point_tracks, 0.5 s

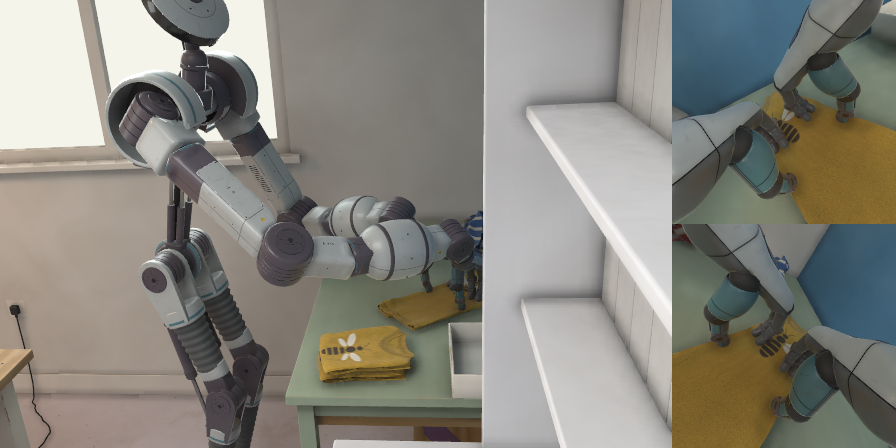R 364 207 1893, 7 94 35, 61 -32 73, 46, tips 21 25 153, 30 91 155, 6 91 154. L 302 177 1983, 7 94 34, -98 13 -16, 46, tips 21 -25 153, 30 -91 155, 6 -91 154. Base. Camera 1685, -7 -93 -35
0: (466.5, 258.2, 1.852)
1: (461.1, 302.8, 1.869)
2: (472.2, 293.4, 1.917)
3: (0.021, 0.025, 0.153)
4: (0.030, 0.091, 0.155)
5: (0.006, 0.091, 0.154)
10: (439.0, 245.7, 1.942)
11: (428.6, 285.7, 1.978)
12: (450.4, 282.5, 1.989)
13: (0.021, -0.025, 0.153)
14: (0.030, -0.091, 0.155)
15: (0.006, -0.091, 0.154)
base: (0.000, 0.000, 0.000)

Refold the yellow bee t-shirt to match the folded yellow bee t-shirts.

0: (466.5, 259.2, 1.853)
1: (462.0, 303.0, 1.874)
2: (471.3, 295.2, 1.915)
3: (0.021, 0.030, 0.153)
4: (0.030, 0.085, 0.155)
5: (0.006, 0.086, 0.154)
10: (438.9, 246.5, 1.943)
11: (430.6, 286.1, 1.980)
12: (448.3, 283.5, 1.988)
13: (0.021, -0.031, 0.154)
14: (0.030, -0.084, 0.155)
15: (0.006, -0.084, 0.154)
